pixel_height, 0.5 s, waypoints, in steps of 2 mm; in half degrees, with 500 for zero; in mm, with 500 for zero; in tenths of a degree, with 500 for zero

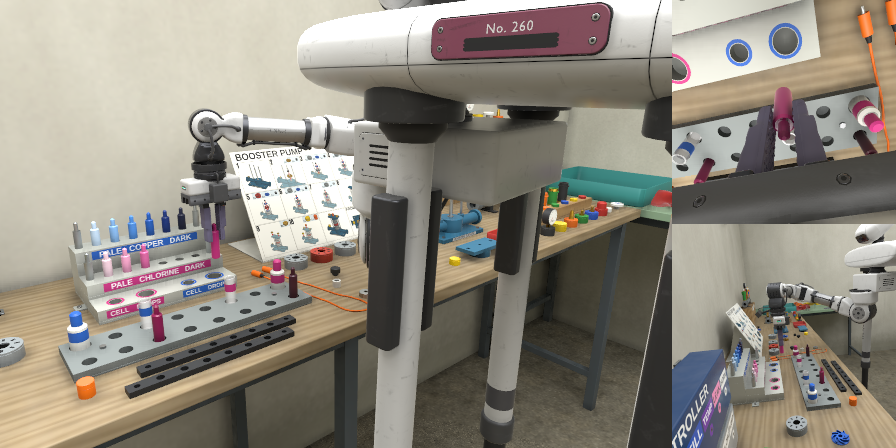R -253 305 972, 1 100 -1, 78 0 63, 17. Base. Camera 1292, 0 28 96, 100 0 0

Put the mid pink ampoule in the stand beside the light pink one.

R166230492501500501496 B500500500
